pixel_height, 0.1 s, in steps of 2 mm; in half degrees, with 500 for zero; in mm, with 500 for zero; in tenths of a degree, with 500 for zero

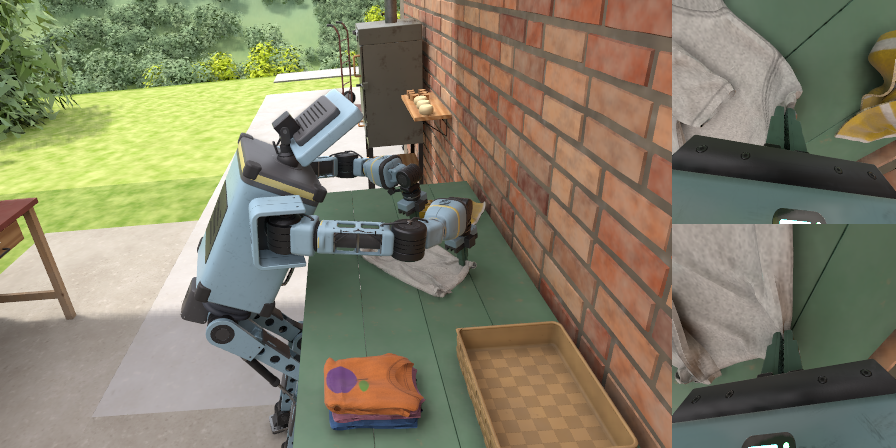R 350 895 1430, 11 99 8, 77 -13 62, 3. L 224 863 1663, 11 99 10, 76 -14 63, 3. Base. Camera 1717, -4 45 89, 100 9 0

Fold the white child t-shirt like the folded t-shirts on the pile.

R461259415504500497497 L410222434504500496502 B500500500
